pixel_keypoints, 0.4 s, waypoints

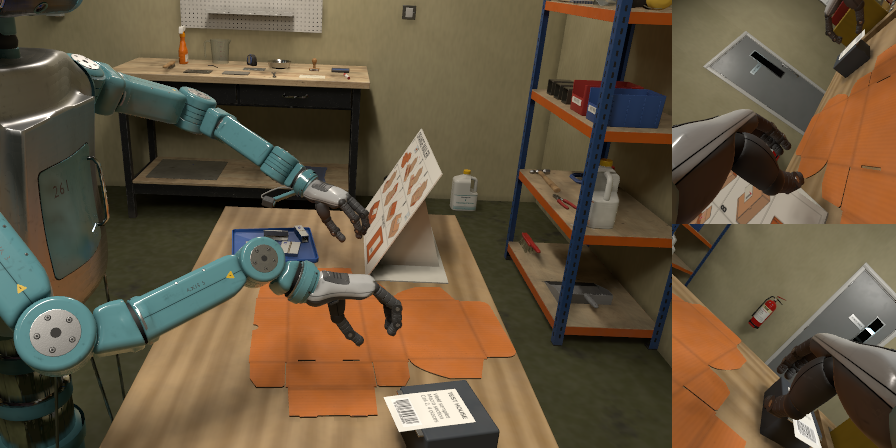R 59 170 974, 41 83 38, 91 -41 -8, 38, tips 15 20 124, 21 72 125, 4 74 125. L 31 22 1340, 46 86 23, -72 21 66, 38, tips 15 -20 124, 21 -72 125, 4 -74 125. Base. Camera 657, 4 -93 -38

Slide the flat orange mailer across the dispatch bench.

R529617534544711533573691533t499502500i500501500m500498500 L496480531516549527531544528t500498500i500499500m500502500 B500500500
